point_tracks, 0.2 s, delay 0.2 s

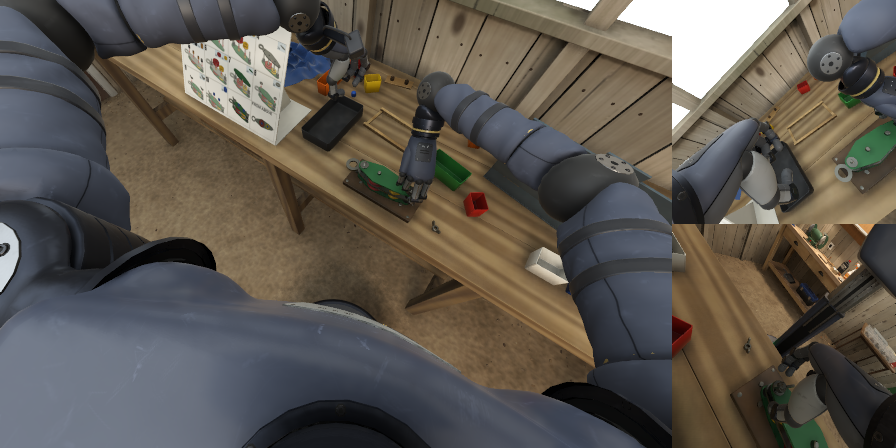R 201 -92 643, 0 41 91, -15 90 -41, 46, tips 15 16 124, 24 77 125, 7 78 125, -10 41 66, -21 39 60. L 25 -292 554, 0 41 91, -70 65 -29, 16, tips 17 -25 107, 17 -69 107, 6 -43 74, -10 -40 66, -21 -39 59. Base. Head 20 66. Camera 1479, 0 -41 -91
0: (429.5, 156.8, 0.533)
1: (413.6, 176.6, 0.656)
2: (413.1, 198.4, 0.629)
3: (0.015, 0.016, 0.124)
4: (0.024, 0.077, 0.125)
5: (0.007, 0.078, 0.125)
6: (-0.010, 0.041, 0.066)
7: (-0.021, 0.039, 0.060)
10: (349.4, 31.1, 0.445)
11: (340.8, 95.2, 0.549)
12: (352.1, 87.1, 0.559)
13: (0.017, -0.025, 0.107)
14: (0.017, -0.069, 0.107)
15: (0.006, -0.043, 0.074)
16: (-0.010, -0.040, 0.066)
17: (-0.021, -0.039, 0.059)
base: (0.000, 0.000, 0.000)
head: (0.340, 1.150)

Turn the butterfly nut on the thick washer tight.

0: (428.9, 156.7, 0.533)
1: (413.1, 177.2, 0.655)
2: (412.6, 197.6, 0.630)
3: (0.015, 0.020, 0.124)
4: (0.024, 0.074, 0.125)
5: (0.007, 0.074, 0.125)
10: (349.2, 31.0, 0.445)
11: (340.7, 95.2, 0.549)
12: (351.9, 87.0, 0.560)
13: (0.017, -0.024, 0.107)
16: (-0.010, -0.041, 0.066)
base: (0.000, 0.000, 0.001)
